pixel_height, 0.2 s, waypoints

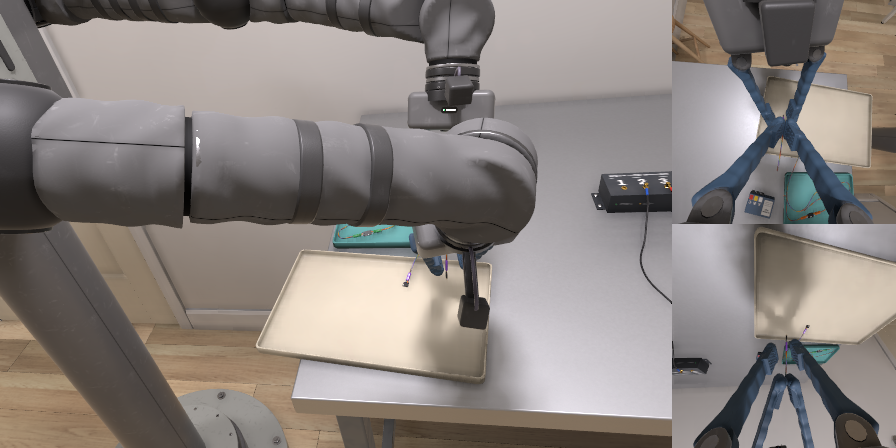R 76 451 476, -1 84 54, -100 3 -7, 20. L 77 415 500, -13 87 -48, -96 0 26, 0. Camera 548, -10 61 78, 99 15 0

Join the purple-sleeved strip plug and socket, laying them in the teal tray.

R448257097503518493500 L445224133500489500500
